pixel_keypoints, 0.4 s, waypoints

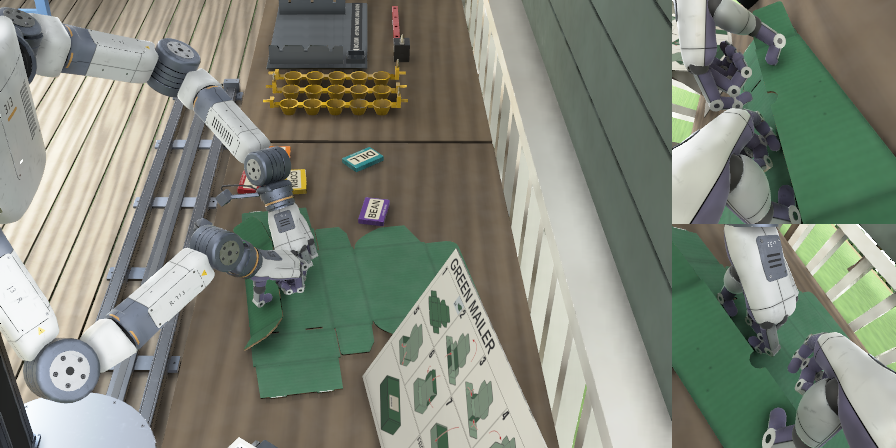R -100 134 1679, 13 76 64, 82 -45 36, 28, tips 17 18 106, 16 77 107, 6 44 75, -10 40 66, -22 39 60. L -81 98 1785, 23 76 61, -21 -57 79, 25, tips 12 -19 106, 17 -74 106, 6 -43 73, -10 -41 65, -21 -39 58. Base. Camera 1135, -1 -81 -59

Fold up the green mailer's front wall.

R434534500434614500458594501t498499500i499500500m500500500r500500499l501500499 L445512505457567506462591504t504501501i499498501m500500499r500500499l500500499 B500500500
